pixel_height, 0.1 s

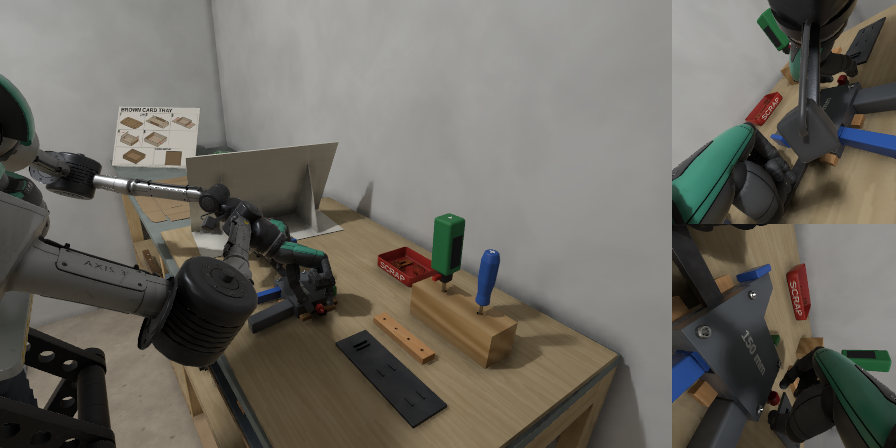R -32 457 653, 34 77 -54, 85 0 53, 17, tips 15 24 124, 15 70 126, 6 44 74, -10 40 66, -22 39 59. L -130 466 819, 27 96 -2, -96 27 10, 0, tips 21 -44 80, 19 -41 121, 7 -43 74, -10 -40 66, -23 -38 59. Base. Camera 508, 0 40 92, 100 0 0

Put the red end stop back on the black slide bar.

R319304043500500500499t500499500i500500500m500500499r500501499l500500501 L281264041t500500501i499500500m500500500r500500500l500500500 B500500500
